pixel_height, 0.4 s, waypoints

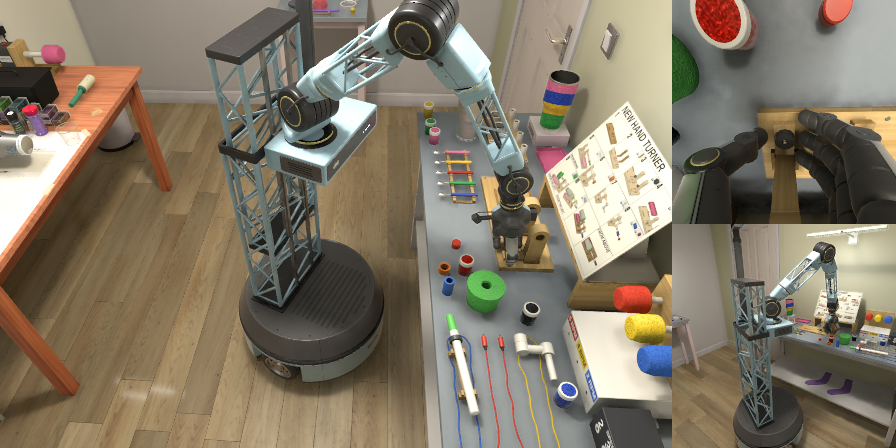R 467 1082 968, 17 99 -2, 14 -1 99, 40, tips 0 -34 176, 30 27 178, 0 29 179, -30 27 178. Base. Camera 1132, -2 70 71, 100 3 0

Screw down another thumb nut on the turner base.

R508249050500494500497t500503500i500502500m500500500r500500500 B500500500
